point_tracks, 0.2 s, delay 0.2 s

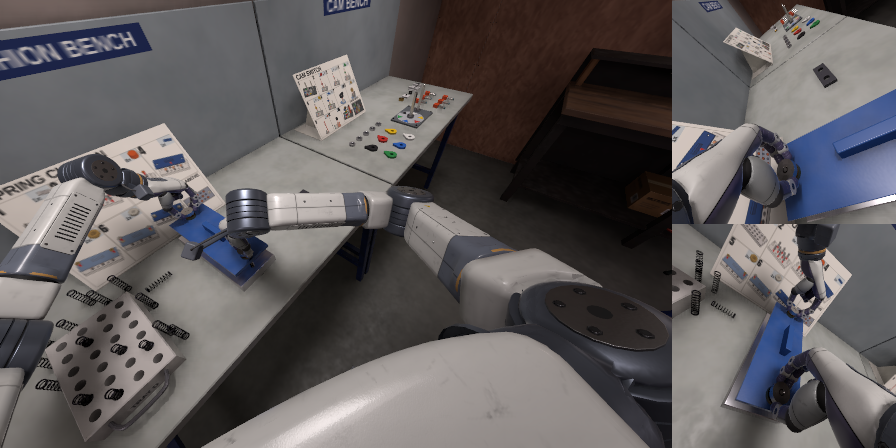R -234 64 570, 0 66 75, -72 -53 46, 25, tips 14 27 124, 24 67 125, 6 66 125, -10 41 59, -21 40 53. L -437 -38 657, -1 66 75, -40 69 -60, 24, tips 17 -27 124, 23 -66 125, 6 -67 125, -10 -40 58, -21 -40 52. Base. Camera 587, 0 -65 -76
0: (225.5, 216.0, 0.480)
1: (247.6, 253.3, 0.560)
2: (238.3, 243.1, 0.580)
3: (0.014, 0.027, 0.124)
4: (0.024, 0.067, 0.125)
5: (0.006, 0.066, 0.125)
6: (-0.010, 0.041, 0.059)
7: (-0.021, 0.040, 0.053)
10: (162.6, 176.8, 0.567)
11: (179.9, 215.1, 0.644)
12: (192.0, 205.2, 0.670)
13: (0.017, -0.027, 0.124)
14: (0.023, -0.066, 0.125)
15: (0.006, -0.067, 0.125)
16: (-0.010, -0.040, 0.058)
17: (-0.021, -0.040, 0.052)
base: (0.000, 0.000, 0.000)

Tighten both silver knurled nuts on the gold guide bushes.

0: (224.4, 216.1, 0.479)
1: (248.0, 254.2, 0.558)
2: (236.6, 241.8, 0.582)
3: (0.015, 0.022, 0.124)
4: (0.024, 0.073, 0.125)
5: (0.006, 0.071, 0.125)
6: (-0.010, 0.041, 0.060)
7: (-0.021, 0.040, 0.054)
10: (162.0, 176.4, 0.567)
11: (178.2, 215.7, 0.642)
12: (193.1, 203.7, 0.674)
13: (0.017, -0.022, 0.124)
14: (0.024, -0.071, 0.125)
15: (0.006, -0.072, 0.125)
16: (-0.010, -0.040, 0.060)
17: (-0.021, -0.039, 0.053)
base: (0.000, 0.000, 0.001)
